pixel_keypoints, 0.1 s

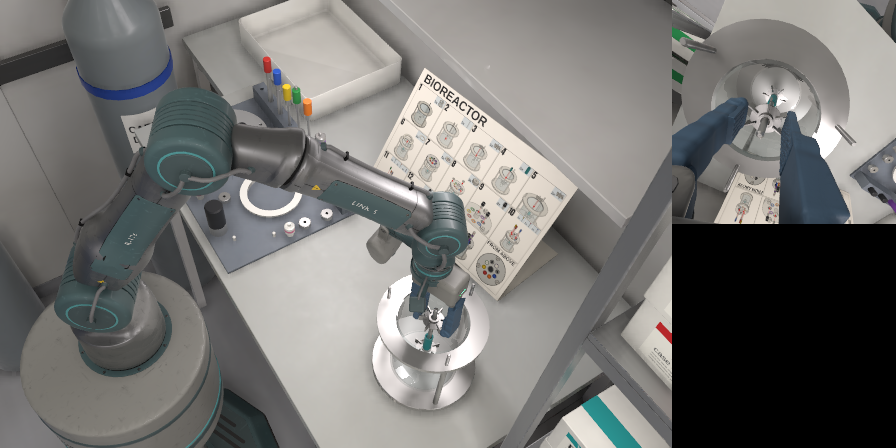R 153 153 1192, 0 61 79, -77 -51 39, 45. Base. Camera 1223, 0 -60 -80

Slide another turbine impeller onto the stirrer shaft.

R590590527596655527572631523 B500500500
